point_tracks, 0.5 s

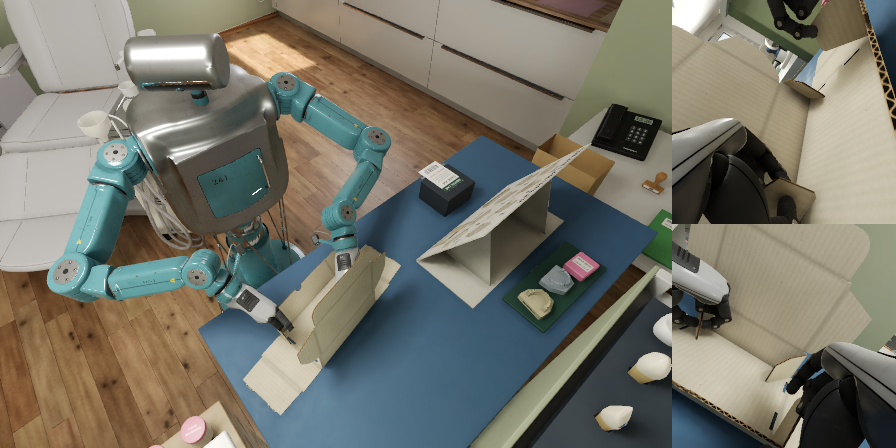R -136 226 910, 32 52 79, 74 38 -56, 38, tips 15 10 114, 15 84 115, 6 43 74. L 52 197 965, 35 80 48, 9 -55 83, 0, tips 13 -32 109, 20 -47 107, 7 -46 61. Base. Camera 898, -6 -63 -77
0: (253.3, 299.3, 0.815)
1: (270.1, 311.4, 0.926)
2: (286.1, 324.2, 0.894)
3: (0.015, 0.010, 0.114)
4: (0.015, 0.084, 0.115)
5: (0.006, 0.043, 0.074)
10: (338.9, 265.4, 0.907)
11: (355.6, 298.0, 0.973)
12: (355.2, 303.7, 0.957)
13: (0.013, -0.032, 0.109)
14: (0.020, -0.047, 0.107)
15: (0.007, -0.046, 0.061)
base: (0.000, 0.000, 0.000)

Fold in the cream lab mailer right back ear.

0: (264.9, 309.2, 0.806)
1: (280.3, 319.9, 0.917)
2: (297.0, 333.2, 0.885)
5: (0.006, 0.043, 0.075)
10: (339.3, 268.9, 0.917)
11: (355.1, 300.9, 0.984)
12: (354.7, 306.6, 0.968)
13: (0.018, -0.044, 0.099)
14: (0.023, -0.033, 0.096)
15: (0.007, -0.045, 0.063)
base: (0.000, 0.000, 0.001)
